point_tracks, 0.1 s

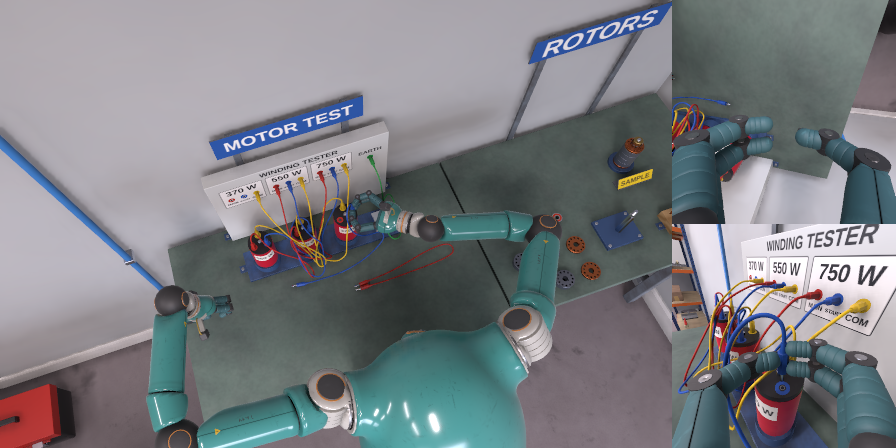R 42 -45 1511, -90 -25 35, 35 -90 26, 4, tips 0 -12 130, 12 9 131, -12 9 131. L -317 236 1408, 21 27 94, -92 38 10, 21, tips 0 20 129, 12 -19 130, -12 -19 130. Base. Camera 1548, -5 -43 -90
0: (389.8, 217.4, 1.469)
1: (348.5, 210.9, 1.508)
2: (351.4, 203.4, 1.514)
3: (0.000, -0.012, 0.130)
4: (0.012, 0.009, 0.131)
5: (-0.012, 0.009, 0.131)
10: (194.2, 306.8, 1.295)
11: (208.0, 315.4, 1.410)
12: (222.1, 309.7, 1.406)
13: (0.000, 0.020, 0.129)
14: (0.012, -0.019, 0.130)
15: (-0.012, -0.019, 0.130)
base: (0.000, 0.000, 0.000)

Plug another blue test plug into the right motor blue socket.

0: (389.7, 217.5, 1.468)
1: (348.7, 210.4, 1.508)
2: (351.1, 204.1, 1.513)
3: (0.000, 0.004, 0.118)
4: (0.012, -0.004, 0.123)
5: (-0.012, -0.007, 0.122)
10: (194.2, 306.7, 1.295)
11: (207.9, 315.3, 1.410)
12: (222.1, 309.6, 1.406)
